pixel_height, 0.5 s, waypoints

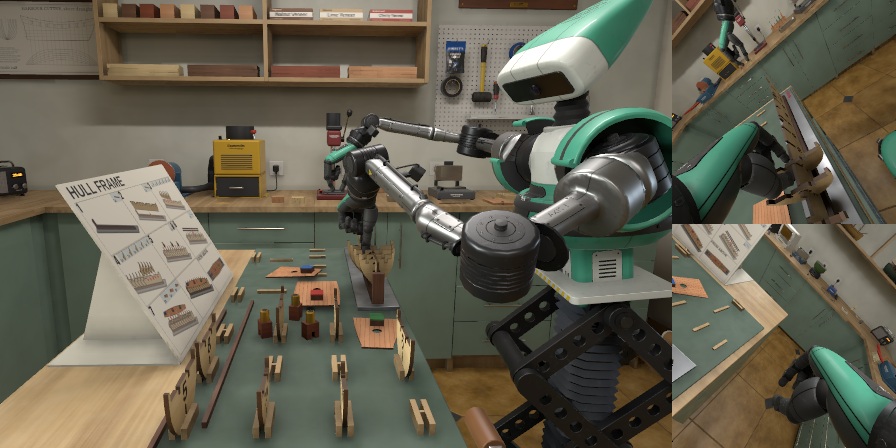R 5 162 1413, 0 100 0, -98 0 -21, 5, tips 15 33 124, 16 61 125, 6 43 74, -10 40 66, -22 39 60. L 62 239 965, 1 100 4, 11 4 -99, 4, tips 15 -33 124, 16 -61 126, 7 -43 69, -10 -41 61, -21 -40 56. Base. Camera 335, 0 19 98, 100 -1 0

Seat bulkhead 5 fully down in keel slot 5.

R337186173500500500501t500499500i500500499m500500500r500500499l500500500 L356233132500487500501t500500500i500501500m499500505r500500503l500500503 B500500500
